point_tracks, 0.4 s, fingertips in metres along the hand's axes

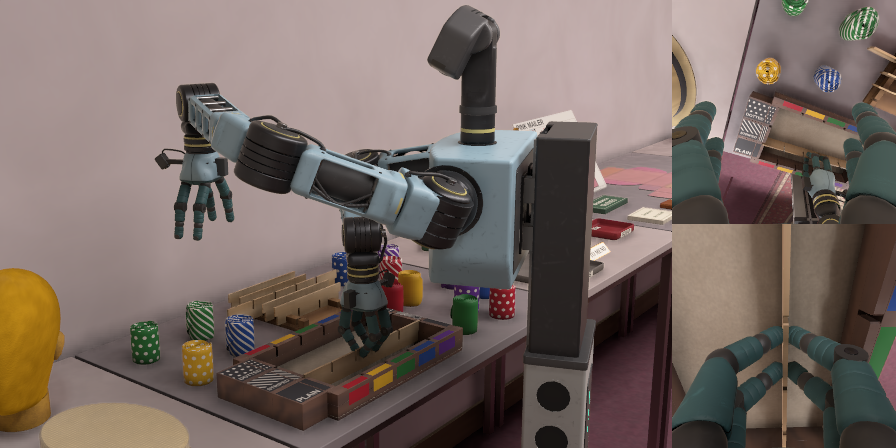R 57 233 1733, 4 97 24, 78 12 -62, 0, tips 19 -6 131, 19 9 131, -19 8 131, -19 -6 130. L -239 -1 1666, 2 97 25, 33 -25 91, 112, tips 19 66 131, 19 -66 131, -19 -66 131, -19 66 131. Base. Camera 1536, -2 -97 -25
0: (362.6, 285.4, 1.704)
1: (360.6, 344.6, 1.739)
2: (369.0, 346.7, 1.727)
3 thumb: (0.019, -0.006, 0.131)
4 index: (0.019, 0.009, 0.131)
5 middle: (-0.019, 0.008, 0.131)
6 ring: (-0.019, -0.006, 0.130)
10: (200.6, 157.6, 1.635)
11: (220.1, 213.8, 1.726)
12: (187.1, 231.5, 1.605)
13 thumb: (0.019, 0.066, 0.131)
14 index: (0.019, -0.066, 0.131)
15 middle: (-0.019, -0.066, 0.131)
16 ring: (-0.019, 0.066, 0.131)
base: (0.000, 0.000, 0.000)

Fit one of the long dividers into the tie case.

0: (362.2, 289.9, 1.706)
1: (360.2, 349.2, 1.740)
2: (368.6, 351.3, 1.727)
3 thumb: (0.019, 0.007, 0.124)
4 index: (0.019, -0.014, 0.118)
5 middle: (-0.019, -0.013, 0.119)
6 ring: (-0.019, 0.013, 0.120)
10: (200.1, 157.8, 1.634)
11: (219.7, 214.1, 1.725)
12: (186.6, 231.8, 1.604)
